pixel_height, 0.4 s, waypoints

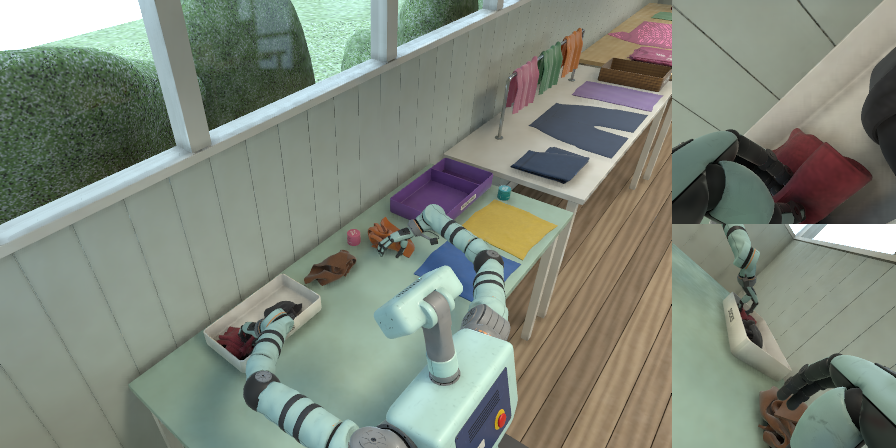R 138 1151 1364, -40 91 -10, -88 -41 -22, 53, tips 13 6 104, 18 72 105, 4 72 105. L -330 1230 1052, -18 98 9, 87 20 -44, 7, tips 11 -32 104, 18 -50 105, 4 -52 105. Base. Camera 1267, -3 59 80, 100 5 0

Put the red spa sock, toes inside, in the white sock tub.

R389253116500500500501t500499500i500500500m500500500 L251341035497500494498t502502500i499499499m500500500 B500500500
